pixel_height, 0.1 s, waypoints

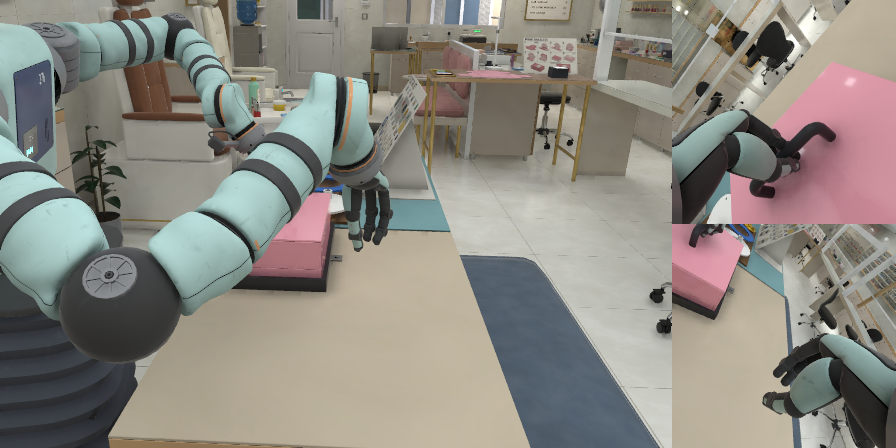R 42 284 707, 0 100 0, 54 0 84, 19, tips 13 24 105, 18 55 105, 3 55 105. L -103 354 1051, -1 100 0, -100 -1 5, 0, tips 13 -36 104, 19 -43 106, 3 -41 103. Base. Camera 466, 1 35 94, 100 -2 0

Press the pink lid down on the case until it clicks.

R363237183500500500501t500500500i500501500 L277200116500500500500t504473485i497518489m501505497 B500499500
